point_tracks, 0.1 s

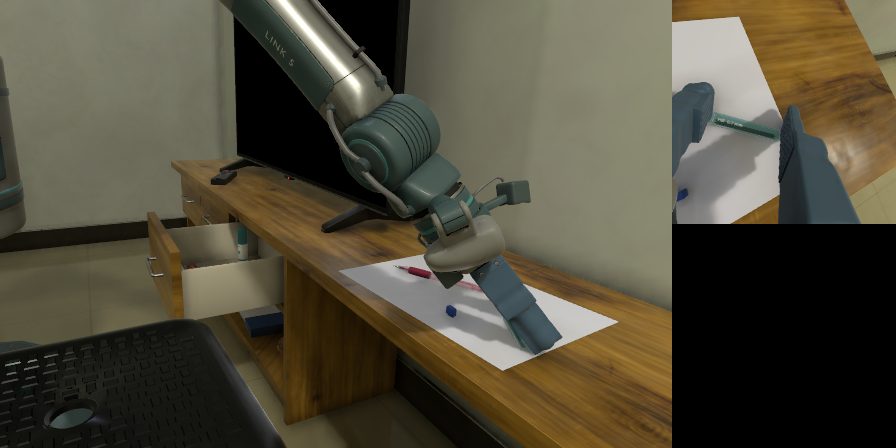R 209 113 466, 63 78 8, -9 17 -98, 67. Camera 704, 3 -97 -26
0: (467.7, 243.0, 0.457)
1: (524.5, 317.2, 0.509)
2: (554.5, 352.4, 0.424)

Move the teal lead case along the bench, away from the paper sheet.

0: (467.3, 240.7, 0.457)
1: (524.3, 315.5, 0.508)
2: (553.3, 349.4, 0.425)
